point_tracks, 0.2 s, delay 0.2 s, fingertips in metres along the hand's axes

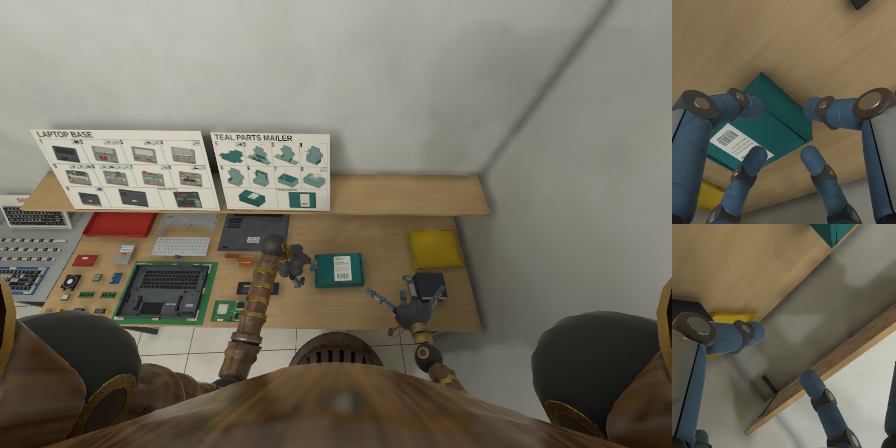R 267 247 1001, -4 -56 83, -2 -83 -56, 59, tips 0 -40 179, 143 0 160, 0 39 179, -146 0 158. L -140 187 1048, 20 42 88, -98 13 16, 60, tips 0 40 179, 39 0 179, 0 -40 179, -39 0 179. Base. Head 0 60. Camera 1169, 0 -50 -87
0: (411.8, 311.6, 0.901)
1: (401.6, 292.5, 1.023)
2: (404.3, 278.6, 0.978)
3 thumb: (0.000, -0.040, 0.179)
4 index: (0.143, 0.000, 0.160)
5 middle: (0.000, 0.039, 0.179)
6 ring: (-0.146, 0.000, 0.158)
10: (290.8, 259.8, 0.942)
11: (291.9, 269.3, 1.055)
12: (310.5, 267.3, 1.042)
13 thumb: (0.000, 0.040, 0.179)
14 index: (0.039, 0.000, 0.179)
15 middle: (0.000, -0.040, 0.179)
16 ring: (-0.039, 0.000, 0.179)
base: (0.000, 0.000, 0.000)
head: (0.001, 1.050)

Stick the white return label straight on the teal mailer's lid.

0: (412.2, 311.8, 0.899)
1: (401.9, 292.6, 1.021)
2: (404.6, 278.7, 0.976)
3 thumb: (0.000, -0.039, 0.179)
4 index: (0.147, 0.000, 0.156)
10: (279.1, 264.8, 0.929)
11: (280.5, 273.7, 1.042)
12: (299.4, 271.9, 1.031)
head: (-0.001, 1.049)
